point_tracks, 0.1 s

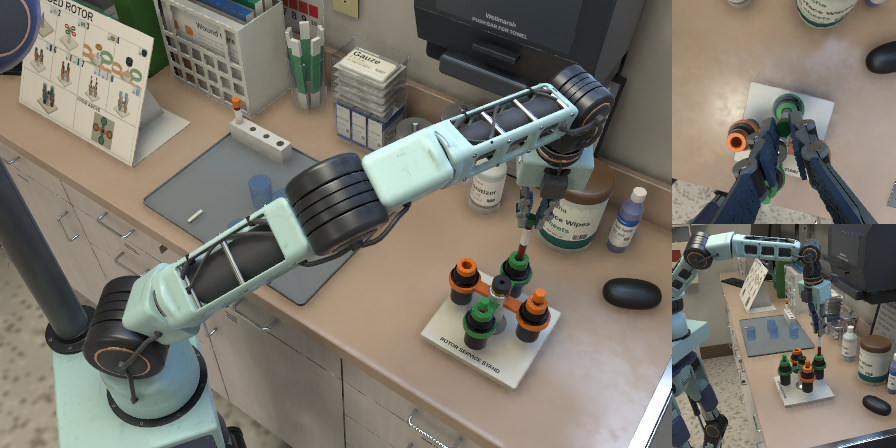R 317 -12 1100, 4 51 86, 99 9 -10, 14. Base. Camera 1077, -3 -66 -75
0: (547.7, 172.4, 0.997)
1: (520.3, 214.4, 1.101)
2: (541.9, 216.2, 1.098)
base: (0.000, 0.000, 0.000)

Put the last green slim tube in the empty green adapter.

0: (544.3, 184.0, 1.015)
1: (519.2, 224.3, 1.119)
2: (537.5, 225.9, 1.116)
